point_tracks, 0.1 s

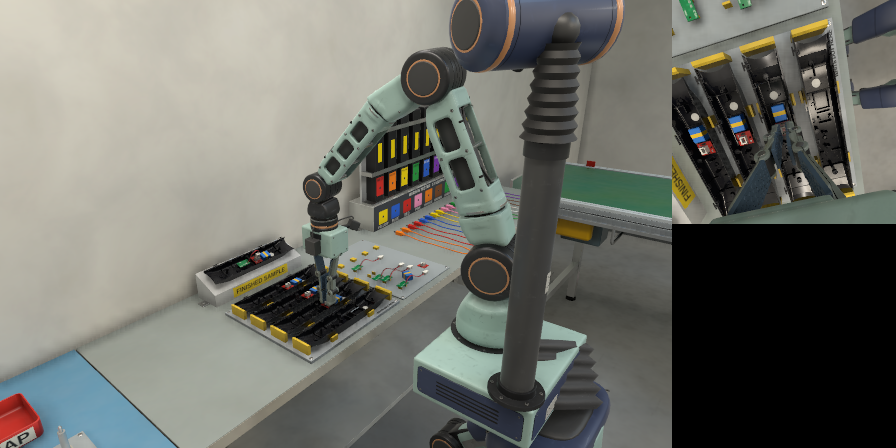R -20 174 1193, 4 93 37, 74 23 -64, 8. Base. Camera 1448, -3 -93 -37
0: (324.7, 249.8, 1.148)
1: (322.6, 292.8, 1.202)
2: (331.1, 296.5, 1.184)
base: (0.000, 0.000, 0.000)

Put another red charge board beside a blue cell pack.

0: (324.6, 250.0, 1.148)
1: (321.1, 292.2, 1.205)
2: (332.6, 297.3, 1.181)
